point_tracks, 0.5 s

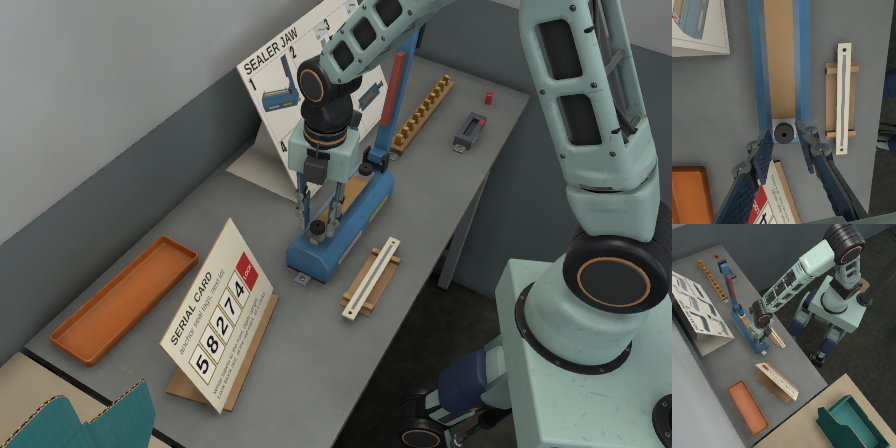R -30 -7 1004, -8 68 73, 96 25 -13, 34. Base. Camera 841, 8 -69 -72
0: (321.4, 165.6, 0.916)
1: (301.7, 215.0, 1.007)
2: (332.4, 223.1, 1.000)
base: (0.000, 0.000, 0.000)

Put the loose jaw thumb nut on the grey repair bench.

0: (321.6, 165.7, 0.916)
1: (314.1, 207.6, 1.021)
2: (320.3, 230.9, 0.986)
